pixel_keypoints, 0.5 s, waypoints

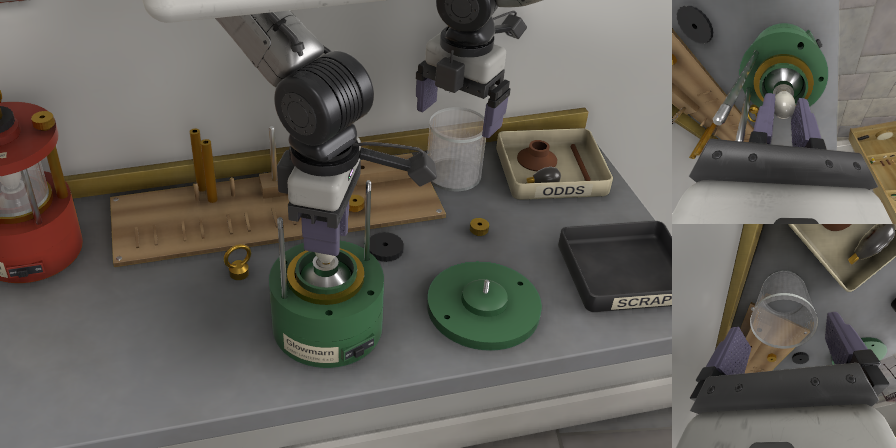R 170 -156 1229, 0 76 65, 80 39 -46, 94. L -11 9 976, 0 76 65, -27 63 -73, 24. Base. Camera 786, 0 -76 -65

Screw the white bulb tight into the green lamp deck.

R630214500 L488378500481536494497487505 B500500500
